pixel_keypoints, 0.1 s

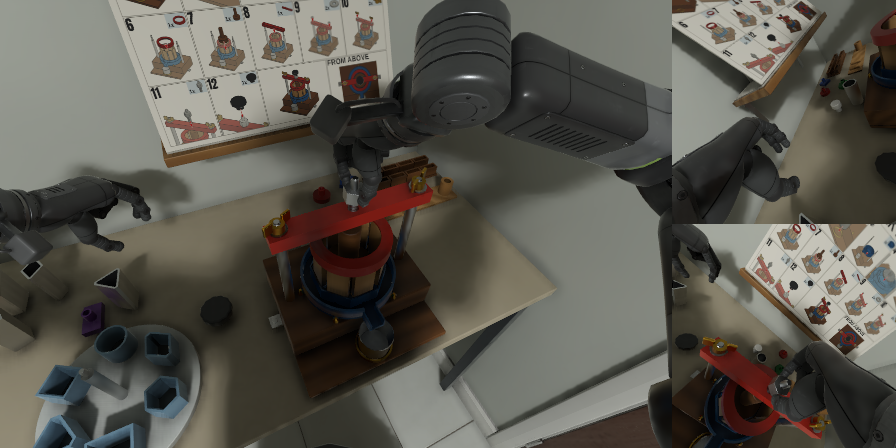R 25 -48 440, -2 68 74, -49 -65 58, 14, tips 14 26 124, 15 66 125, 7 45 63, -10 42 56, -22 42 51. L -339 8 522, 8 47 88, -37 83 -42, 44, tips 15 -17 125, 23 -77 126, 6 -76 125, -10 -41 66, -21 -39 60. Base. Head -13 43. Camera 578, 2 -67 -74

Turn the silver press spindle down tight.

R523324497520457500513437498t500499500i501500500m500499501r500499501l500499500 L232442500281529502304483498t500500500i500500500m500500500r500500500l500500500 B500500500
